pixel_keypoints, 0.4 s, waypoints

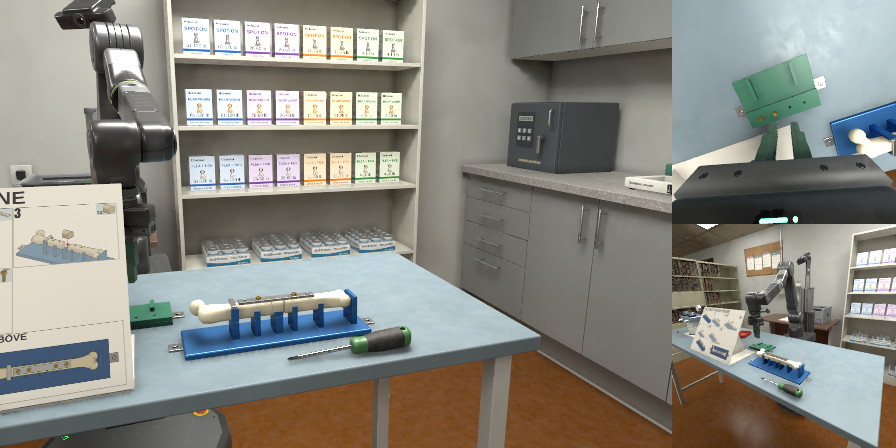R -364 88 897, 0 98 22, 100 -1 8, 19. Base. Camera 1227, 1 -98 -21

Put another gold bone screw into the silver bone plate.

R275523515270625508293620521 B500500500
